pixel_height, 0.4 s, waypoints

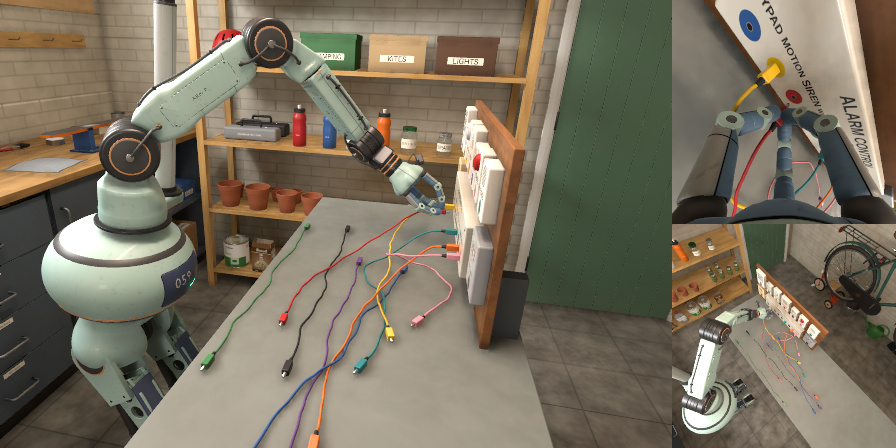R 279 376 1105, 78 59 -21, 7 -41 -91, 5, tips 0 -13 145, 4 2 145, -12 7 146. Base. Camera 477, 1 36 93, 100 -3 0

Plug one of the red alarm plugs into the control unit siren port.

R444207101499501496495t500506497i499500500m505492496
